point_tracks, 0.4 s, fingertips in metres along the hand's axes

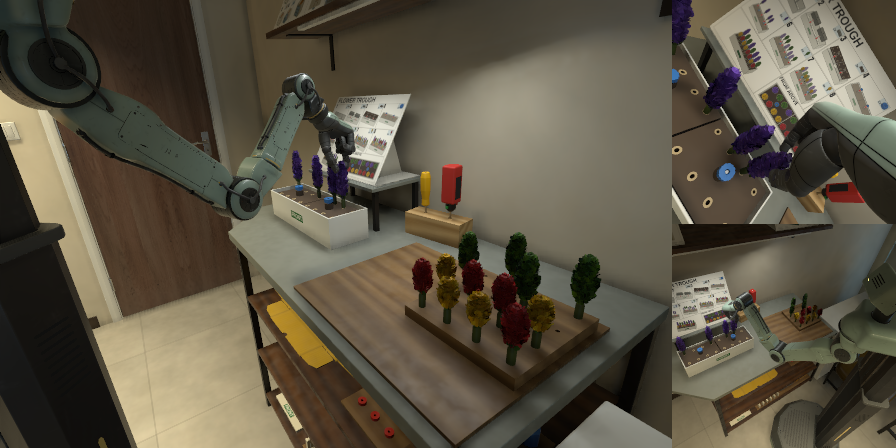R 16 -182 1101, 24 95 22, 61 -32 72, 18, tips 20 30 148, 21 80 150, 8 54 76, -13 52 67. Base. Camera 446, -8 -93 -35
0: (330.7, 125.3, 1.075)
1: (336.2, 165.6, 1.087)
2: (343.7, 163.0, 1.115)
3 thumb: (0.020, 0.030, 0.148)
4 index: (0.021, 0.080, 0.150)
5 middle: (0.008, 0.054, 0.076)
6 ring: (-0.013, 0.052, 0.067)
base: (0.000, 0.000, 0.000)

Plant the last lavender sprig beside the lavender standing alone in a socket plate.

0: (332.3, 116.8, 1.055)
1: (336.4, 158.3, 1.064)
2: (346.4, 155.2, 1.100)
3 thumb: (0.020, 0.021, 0.148)
4 index: (0.020, 0.090, 0.150)
5 middle: (0.008, 0.053, 0.081)
6 ring: (-0.013, 0.050, 0.072)
